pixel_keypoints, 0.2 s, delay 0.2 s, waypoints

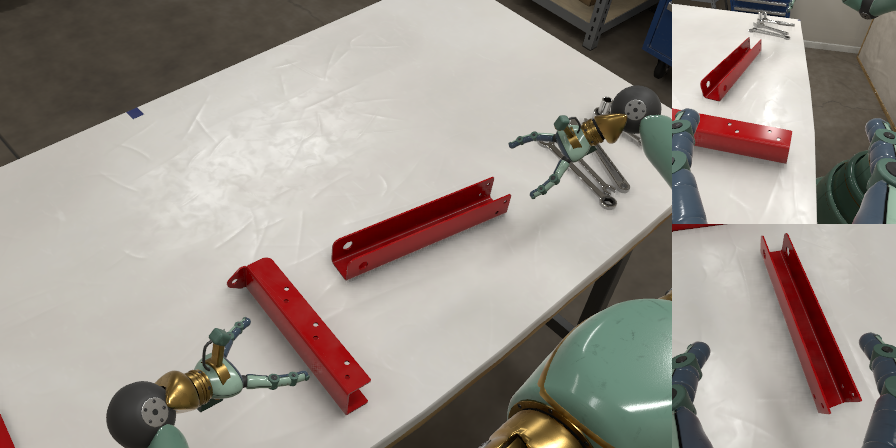R 278 -82 1271, -82 45 37, -23 -83 50, 79, tips 0 -45 97, 0 45 97. L -72 140 969, 70 -29 66, 68 53 -50, 83, tips 0 50 96, 0 -49 97. Camera 1043, 5 -68 -73

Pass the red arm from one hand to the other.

R695371562645470558623422548t500508501i500487501 L349751500465728500406645500
